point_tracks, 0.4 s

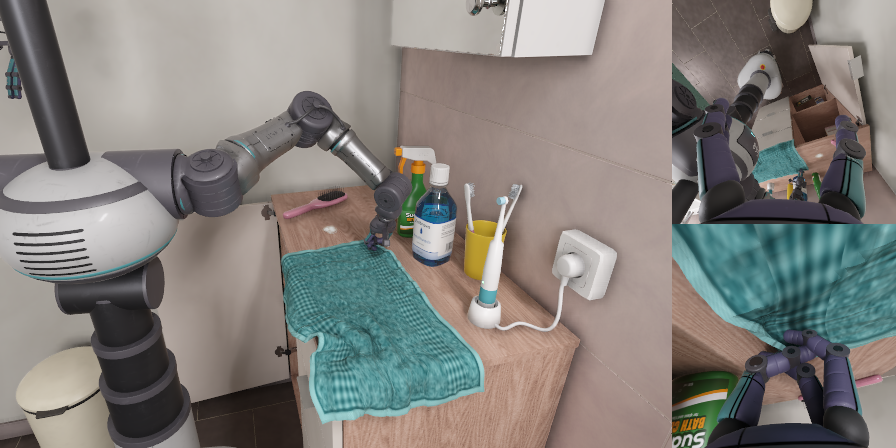R 94 52 952, -12 68 72, -99 -2 -15, 0, tips 0 18 81, 8 5 91, -8 -17 86. L -575 -259 793, 1 90 43, 25 -42 87, 83, tips 0 50 96, 8 -49 97, -8 -49 97. Camera 1290, -1 -90 -43
0: (386.6, 208.9, 0.865)
1: (379.7, 245.4, 0.954)
2: (371.3, 245.2, 0.951)
3: (0.000, 0.018, 0.081)
4: (0.008, 0.005, 0.091)
5: (-0.008, -0.017, 0.086)
10: (15.3, 19.3, 0.741)
11: (59.4, 85.2, 0.838)
12: (12.0, 92.6, 0.748)
13: (0.000, 0.050, 0.096)
14: (0.008, -0.049, 0.097)
15: (-0.008, -0.049, 0.097)

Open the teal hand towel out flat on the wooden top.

0: (382.2, 205.9, 0.859)
1: (380.2, 241.4, 0.951)
2: (371.7, 242.1, 0.949)
3: (0.000, 0.024, 0.079)
4: (0.008, -0.007, 0.086)
5: (-0.008, -0.023, 0.082)
10: (15.5, 19.3, 0.741)
11: (59.6, 85.2, 0.838)
12: (12.2, 92.5, 0.748)
